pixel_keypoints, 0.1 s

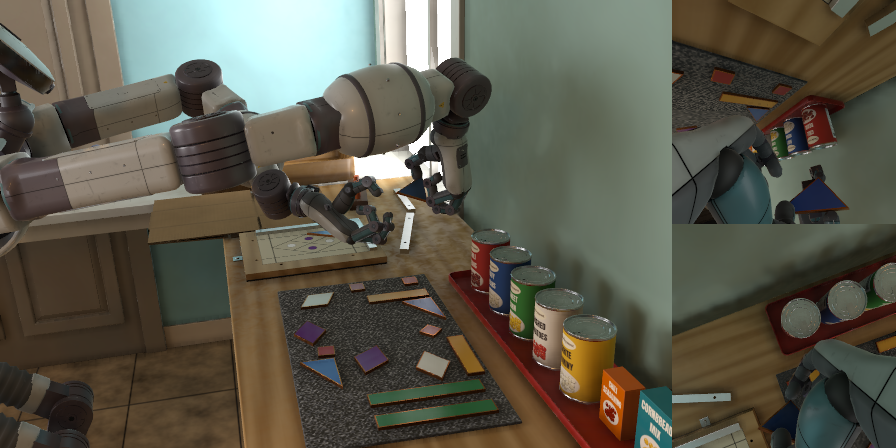R 167 -66 1414, -54 35 77, 48 87 -6, 25, tips 25 27 134, 26 89 136, 9 55 79. L 99 -44 1406, 81 -40 -44, -34 -92 20, 19, tips 24 -31 133, 25 -86 135, 9 -54 93. Camera 641, -6 -93 -35

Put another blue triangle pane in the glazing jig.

R623413500579441500586460500t502522492i503479491m500499501 L513495497557447490564470491t500501500i500500500m500500500
